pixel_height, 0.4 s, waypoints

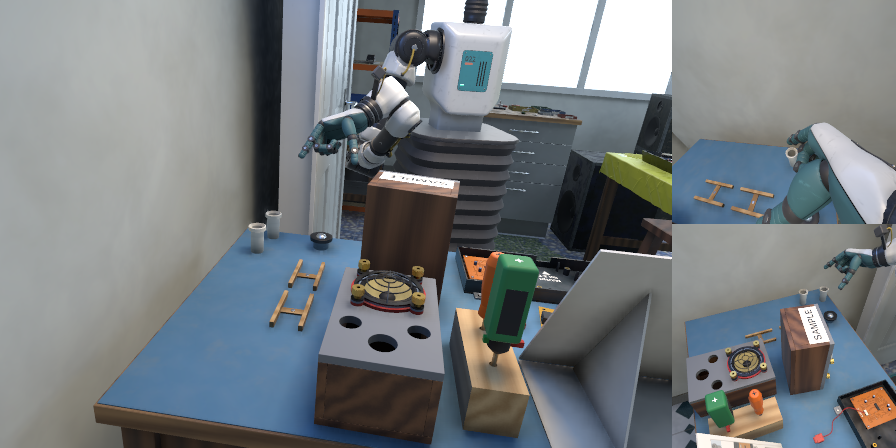R -1 228 982, -14 70 -71, -98 0 19, 72, tips 15 -12 123, 15 106 124, 6 44 74, -10 40 66, -21 39 59. Base. Camera 456, 2 36 93, 100 -7 0

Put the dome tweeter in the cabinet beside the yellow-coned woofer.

R324202123501500500501t500500500i500500500m500500500r500500500l500500500 B500500500
